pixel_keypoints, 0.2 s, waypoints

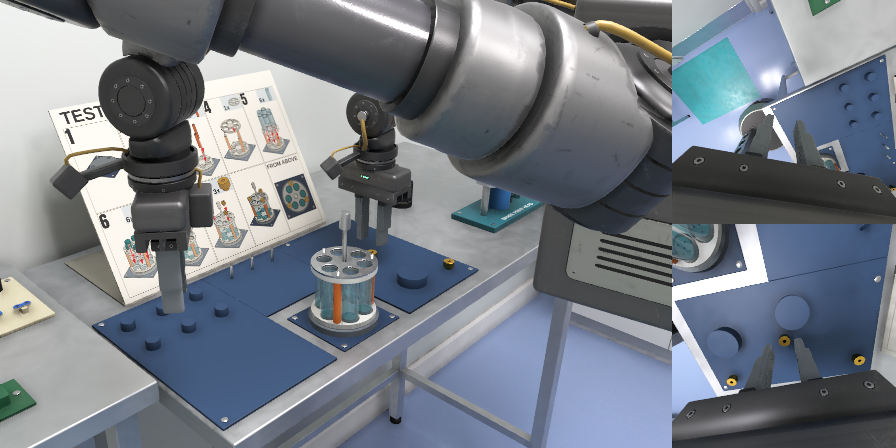R 60 17 1074, -1 91 42, -76 -28 59, 29. L -167 70 678, -1 91 41, -14 -41 90, 29. Base. Camera 492, 1 -91 -42

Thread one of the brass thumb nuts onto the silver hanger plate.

R539418505548526505524513505 L328437501341581501337617501 B501500500
